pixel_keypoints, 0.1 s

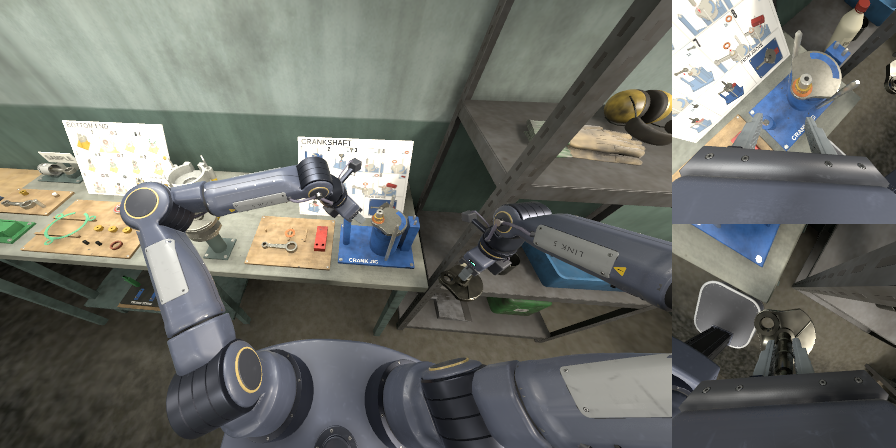R 358 132 606, 0 63 78, 88 -38 30, 23. L 52 -35 660, 43 27 86, 58 65 -49, 60. Base. Head 4 51. Camera 998, 0 -63 -78

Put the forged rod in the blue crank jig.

R655535495629573502634568490 L484456510511497500498470505 B500500500
